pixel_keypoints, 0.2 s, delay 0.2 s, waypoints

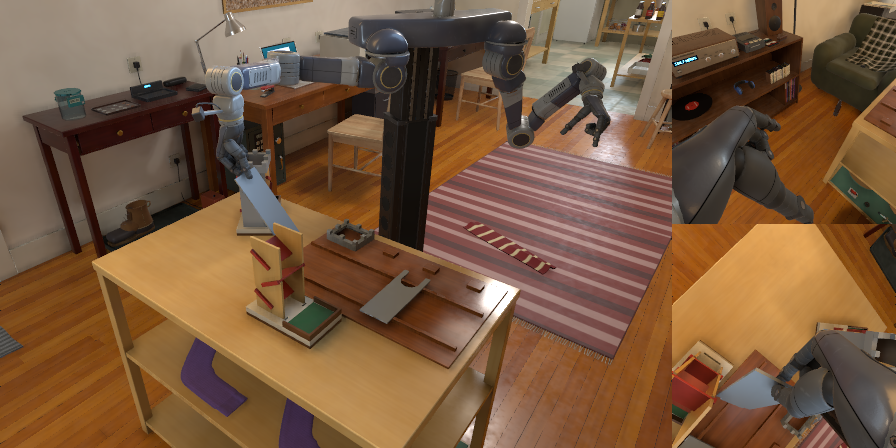R -227 -122 1265, 55 82 15, -65 32 69, 0, tips 16 38 124, 17 51 125, 7 45 63, -11 43 56, -22 42 51. L 746 -265 1531, -51 84 18, -45 -45 77, 72, tips 15 13 123, 15 -105 124, 6 -44 74, -10 -40 66, -21 -39 60. Base. Camera 839, 0 -87 -50

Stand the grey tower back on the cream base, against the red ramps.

R367383514394443510391446510t506526488i505476488m500500500r500499500l501499501 L765318500729363500754377500t500500500i500500500m500500499r500500500l500500500 B500500500
